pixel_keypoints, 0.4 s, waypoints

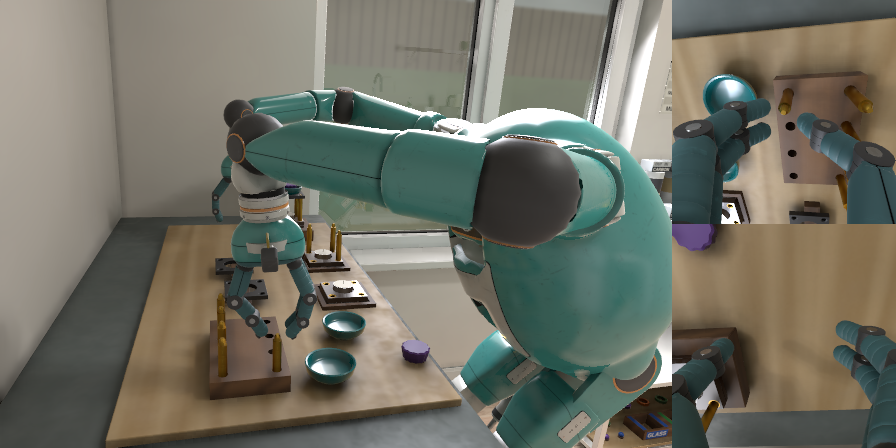R -231 -24 1176, -4 96 28, -97 3 -24, 86, tips 0 -52 146, 12 51 147, -12 51 147. L -78 131 633, 5 96 29, -99 8 -9, 22, tips 0 20 146, 12 -19 147, -12 -19 147. Base. Camera 407, 5 -96 -28

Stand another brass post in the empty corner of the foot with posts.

R404411500428483501381484499t500500500i500500500m500500500 L430543510428672511450668509t500493500i500507500m500508500 B500500500
